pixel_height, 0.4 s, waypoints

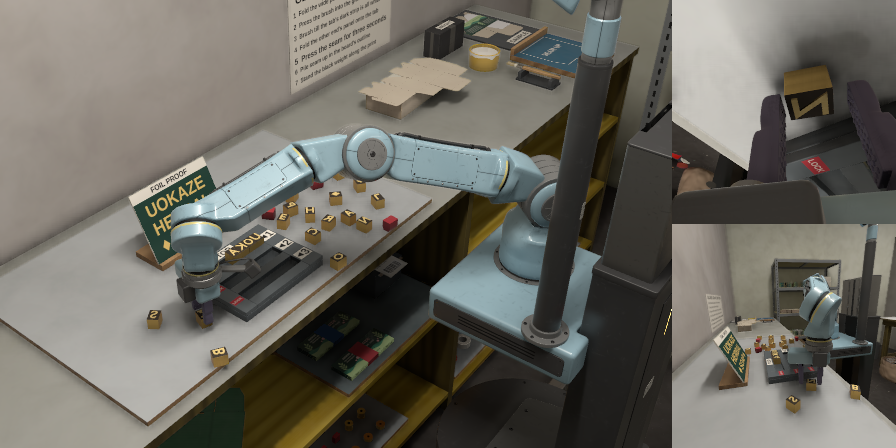R -237 1023 1168, 0 100 1, -54 -1 84, 37. Camera 1064, 0 57 82, 100 0 0

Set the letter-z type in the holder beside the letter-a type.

R206317036
